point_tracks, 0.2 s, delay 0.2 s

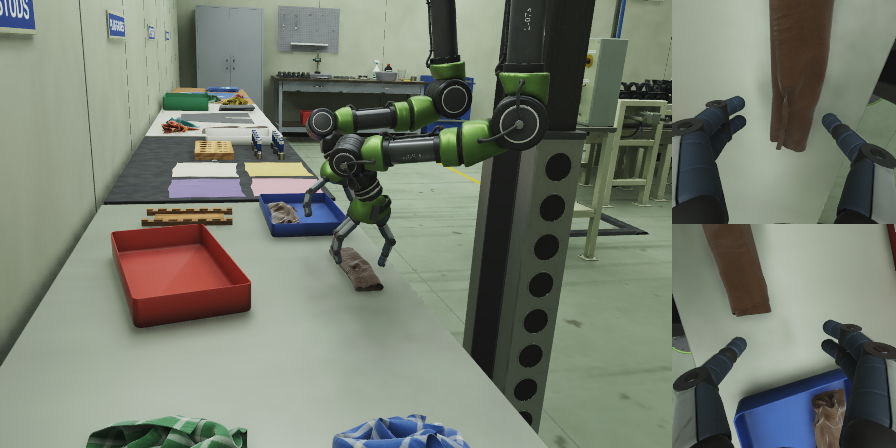R -20 -21 1500, -22 97 -9, -95 -23 -19, 84, tips 0 -51 146, 12 50 147, -12 50 147. L 54 75 1313, -19 94 30, 96 11 24, 85, tips 0 52 145, 12 -50 146, -12 -50 146. Base. Camera 1316, 4 -96 -29
0: (337.3, 169.3, 1.512)
1: (346.5, 219.4, 1.510)
2: (307.4, 209.8, 1.490)
3: (0.000, -0.051, 0.146)
4: (0.012, 0.050, 0.147)
5: (-0.012, 0.050, 0.147)
10: (370.1, 206.0, 1.277)
11: (381.4, 259.2, 1.326)
12: (336.4, 254.4, 1.300)
13: (0.000, 0.052, 0.145)
14: (0.012, -0.050, 0.146)
15: (-0.012, -0.050, 0.146)
base: (0.000, 0.000, 0.000)

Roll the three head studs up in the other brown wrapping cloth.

0: (337.4, 169.3, 1.512)
1: (346.6, 219.5, 1.510)
2: (307.3, 209.7, 1.490)
10: (365.3, 215.5, 1.288)
11: (382.7, 266.2, 1.336)
12: (337.9, 267.2, 1.309)
14: (0.012, -0.050, 0.147)
15: (-0.012, -0.050, 0.147)
